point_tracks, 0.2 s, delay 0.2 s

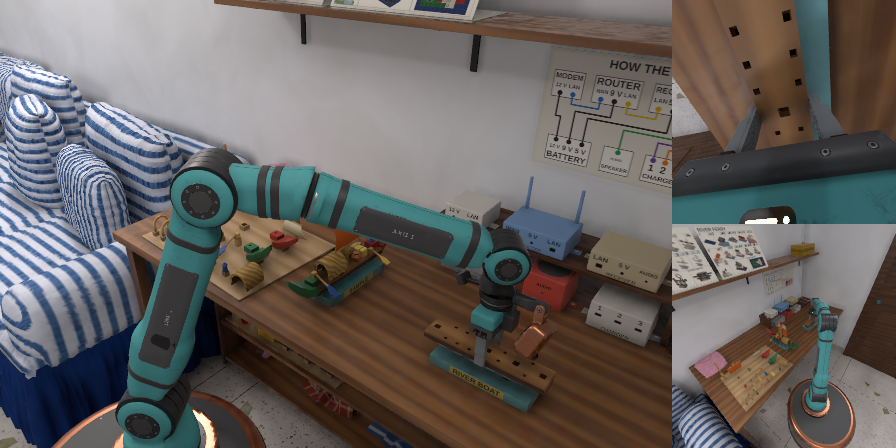R 307 256 1094, 0 88 48, 64 -37 67, 58. Base. Camera 1609, -1 -88 -48
0: (495.1, 301.6, 1.037)
1: (477.7, 359.8, 1.068)
2: (495.2, 339.7, 1.120)
base: (0.000, 0.000, 0.000)

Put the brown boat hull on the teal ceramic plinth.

0: (499.1, 299.1, 1.052)
1: (483.0, 355.2, 1.087)
2: (497.9, 338.0, 1.132)
